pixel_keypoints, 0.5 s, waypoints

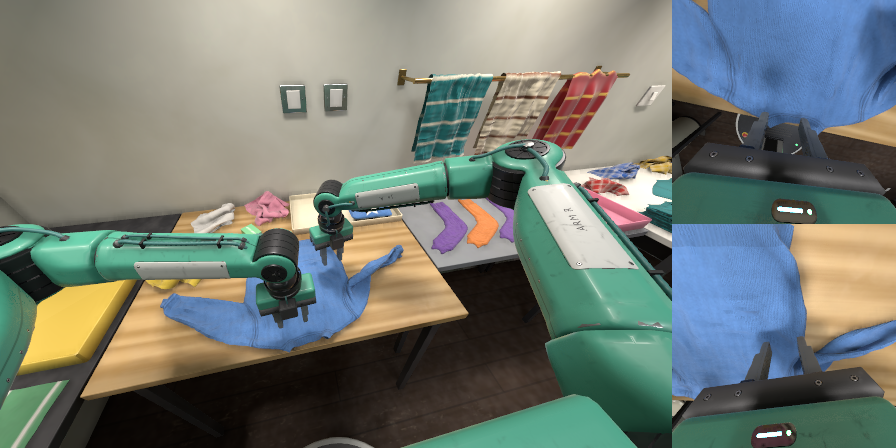R -12 102 668, 1 79 62, 91 -26 32, 38. L -99 216 512, 0 78 62, 96 -17 21, 45. Base. Head -12 38. Camera 1341, 0 -78 -62

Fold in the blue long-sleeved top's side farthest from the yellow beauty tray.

R486470625479517618496512608 L493561589506604575483613581 B500500500
